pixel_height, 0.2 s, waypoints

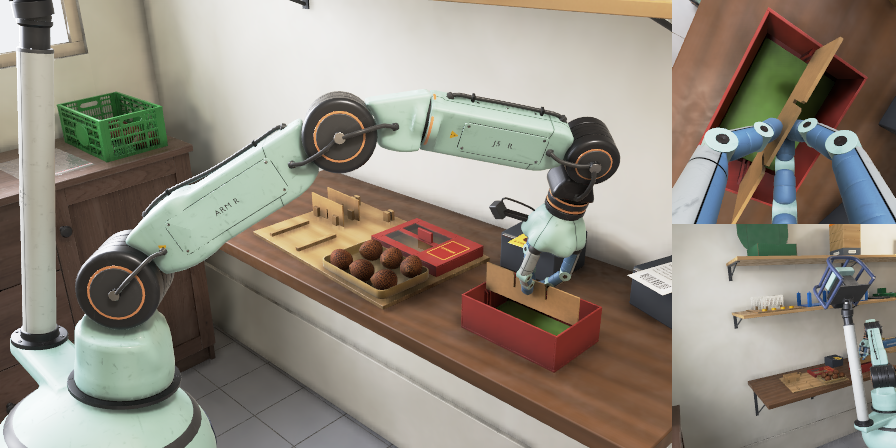R 284 581 1028, -20 95 22, 75 0 66, 0, tips 0 -10 147, 6 4 146, -5 4 146. Base. Camera 675, -2 41 91, 100 5 0

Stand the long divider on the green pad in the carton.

R532286088500500500499t500511494i488492492m513492492
